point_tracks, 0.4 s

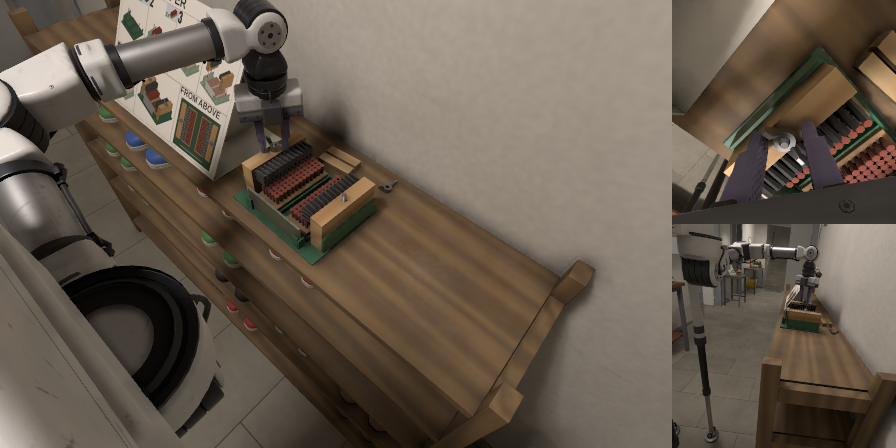R -119 -154 747, -3 62 78, 97 -17 18, 32. Base. Camera 595, 4 -62 -79
0: (266.6, 87.1, 0.653)
1: (259.8, 144.7, 0.742)
2: (286.6, 141.1, 0.751)
base: (0.000, 0.000, 0.000)

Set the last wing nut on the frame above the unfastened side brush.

0: (265.9, 81.1, 0.644)
1: (256.7, 140.5, 0.733)
2: (288.5, 136.3, 0.743)
